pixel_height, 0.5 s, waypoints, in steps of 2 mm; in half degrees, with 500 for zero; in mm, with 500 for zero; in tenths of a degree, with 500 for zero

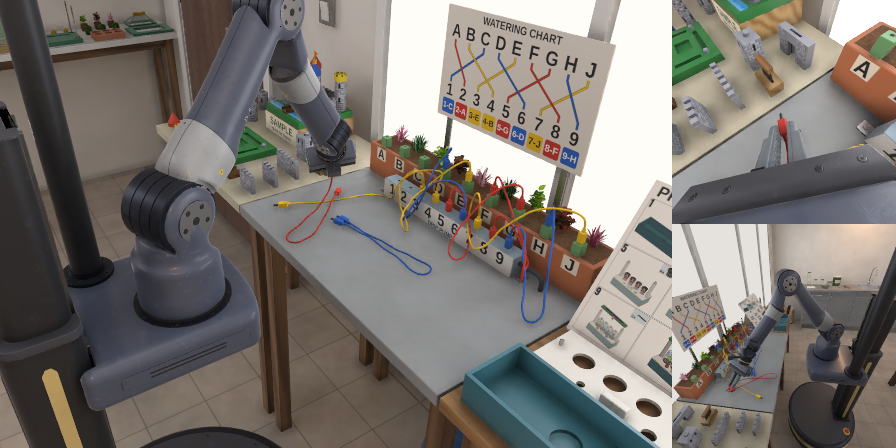R -6 644 1293, -1 71 70, 98 -15 17, 12. Base. Camera 1532, 1 53 85, 100 -1 0

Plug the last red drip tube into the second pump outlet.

R353157462479444472488 B500500500
